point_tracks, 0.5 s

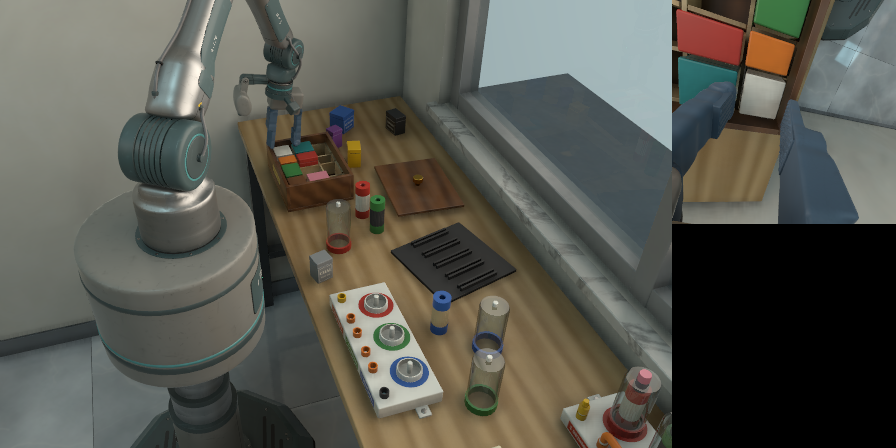R -163 -215 1736, -15 81 56, -94 5 -33, 49. Base. Camera 1000, -1 -79 -62
0: (277.2, 98.6, 1.669)
1: (285.2, 140.7, 1.748)
2: (259.5, 140.9, 1.725)
base: (0.000, 0.000, 0.000)

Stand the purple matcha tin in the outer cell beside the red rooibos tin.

0: (295.9, 80.9, 1.692)
1: (304.6, 123.9, 1.765)
2: (282.1, 120.4, 1.768)
